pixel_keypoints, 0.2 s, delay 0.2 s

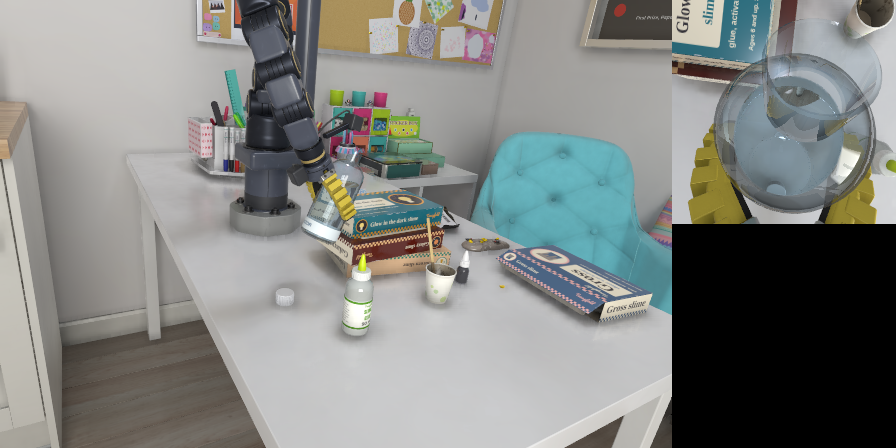R -5 -32 740, 33 77 55, 56 32 -77, 58. Camera 385, 9 -93 -35

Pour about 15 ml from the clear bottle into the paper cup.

R523361465517457456541471496
